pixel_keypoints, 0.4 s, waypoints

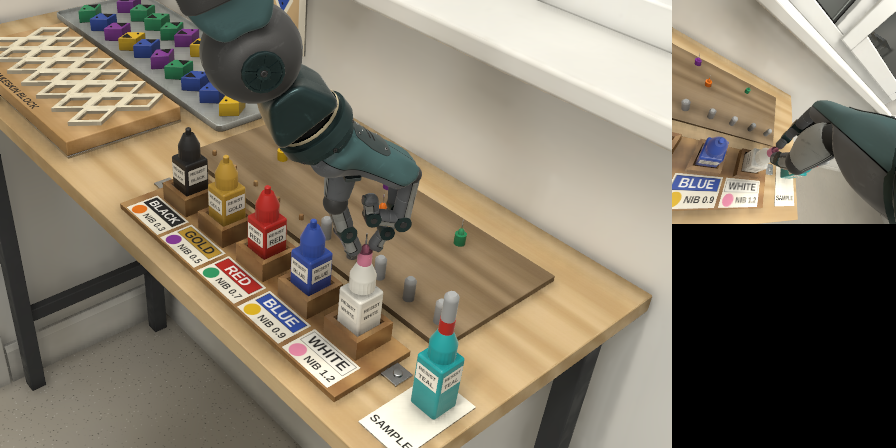R 28 16 798, -6 80 59, 96 -12 27, 1, tips 14 34 124, 16 57 125, 6 44 67. Camera 606, 6 -81 -58

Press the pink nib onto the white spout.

R543324484515499483547493487t501494500i499509501m500498504
